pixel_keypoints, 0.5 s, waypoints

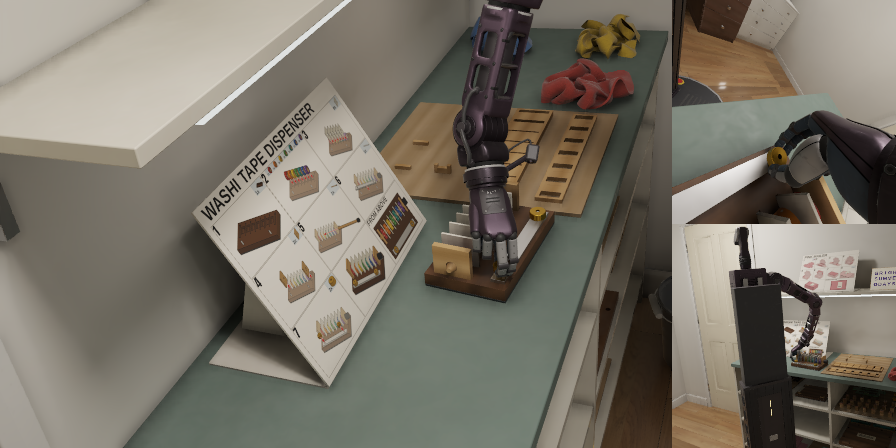R 245 58 1241, 9 84 54, 5 53 -84, 19, tips 12 24 104, 20 55 105, 6 55 105, -8 36 48, -18 35 43. Base. Camera 785, -14 -84 -53

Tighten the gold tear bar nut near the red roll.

R665454498663550494664564504t501507498i499496499m499495498r500500500l500500500 B500500500
